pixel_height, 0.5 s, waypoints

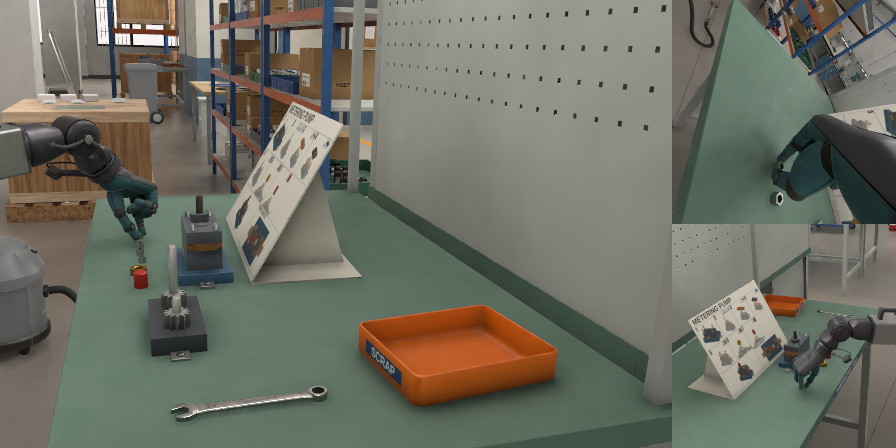R -378 364 1251, 25 96 -9, 35 0 93, 0, tips 15 37 122, 17 60 122, 7 33 70, -8 29 64, -17 31 57. Base. Camera 388, 1 26 97, 100 -3 0

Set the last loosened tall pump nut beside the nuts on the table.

R138235014500500501501t504511496i501490497m500500501r500500498l501500501 B500500500
